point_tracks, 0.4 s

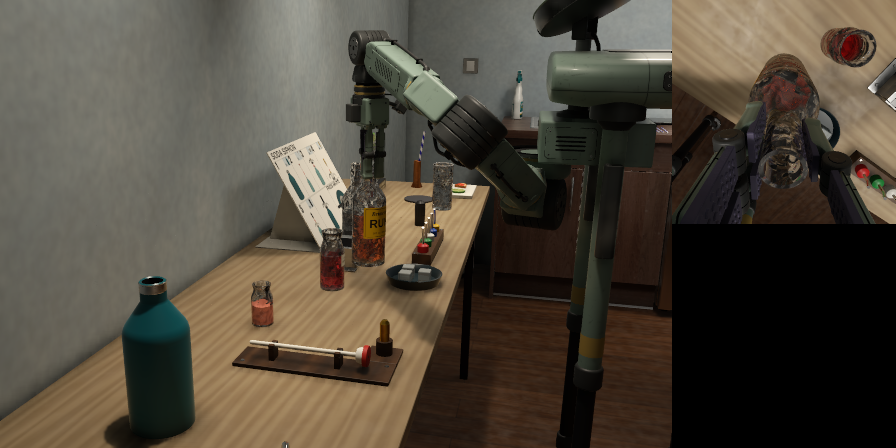R 70 -116 1459, 1 97 25, -36 -23 90, 26. Base. Camera 558, 0 -97 -26
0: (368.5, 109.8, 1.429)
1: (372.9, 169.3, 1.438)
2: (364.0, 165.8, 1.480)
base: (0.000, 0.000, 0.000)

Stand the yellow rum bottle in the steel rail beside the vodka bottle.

0: (369.1, 103.4, 1.536)
1: (371.6, 157.8, 1.560)
2: (366.0, 156.6, 1.575)
